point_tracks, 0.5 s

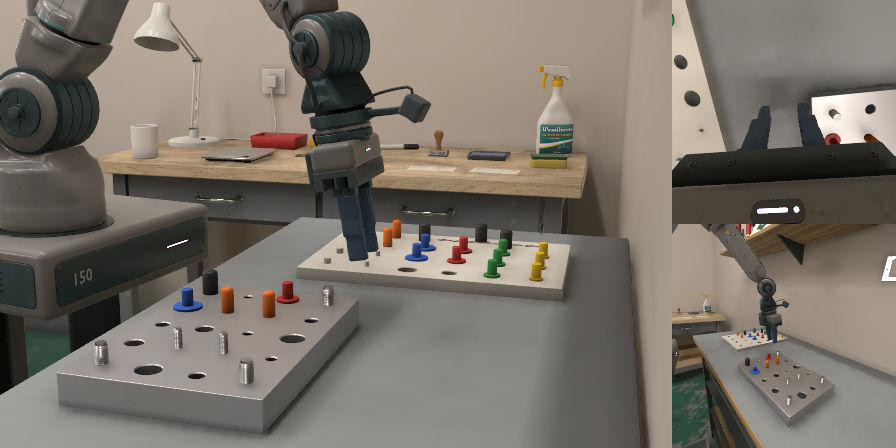R 30 24 976, 17 97 16, -31 20 -93, 31. Camera 315, 0 -98 -22
0: (344.2, 139.2, 0.957)
1: (368.1, 239.6, 0.999)
2: (355.2, 249.8, 0.952)

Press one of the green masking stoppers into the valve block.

0: (436.2, 132.4, 1.021)
1: (455.3, 227.0, 1.063)
2: (447.4, 236.0, 1.016)
